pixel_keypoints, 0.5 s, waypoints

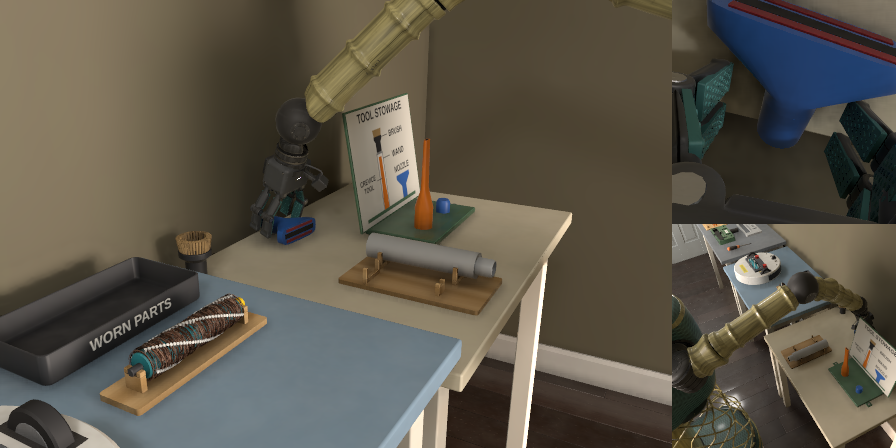R -124 -9 1324, -23 79 56, -59 34 -73, 83. Camera 1230, -1 -94 -34

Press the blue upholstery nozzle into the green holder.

R448420505452481504419505503
